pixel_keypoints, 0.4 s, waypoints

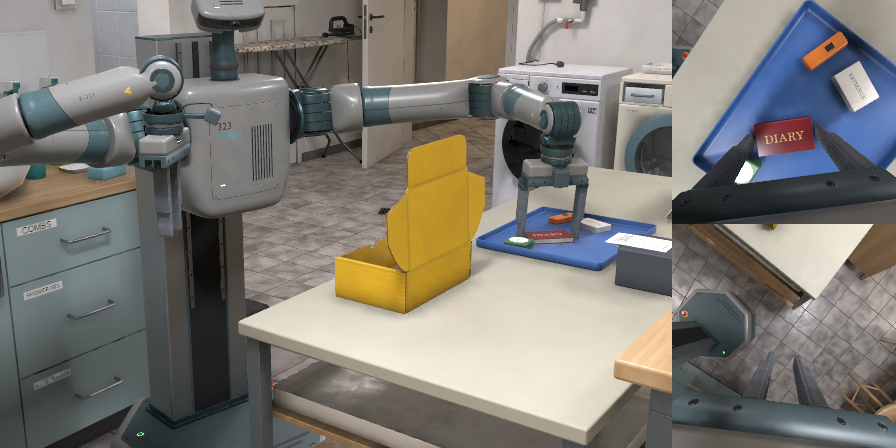R -292 3 1543, 0 96 27, -15 27 -95, 35. L 463 20 1920, -1 92 38, 99 -4 13, 112. Base. Camera 570, 0 -96 -28

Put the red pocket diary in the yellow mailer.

R331403500 L716423497732498496687501498 B500500500
